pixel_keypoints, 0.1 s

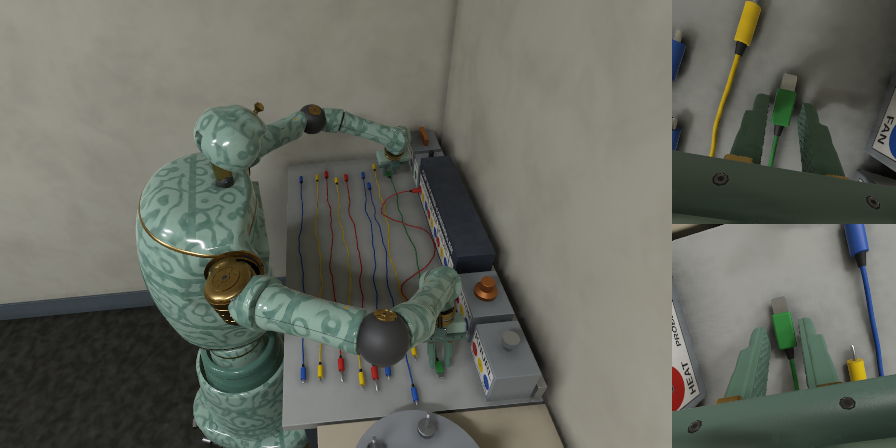R 250 332 1033, 7 94 34, -100 7 1, 26. L 200 -197 1600, -1 41 91, 98 -17 9, 26. Base. Camera 989, -7 -73 -68

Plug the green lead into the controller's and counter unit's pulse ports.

R601642507610705507592707507 L556398504558422504546425504 B500500500
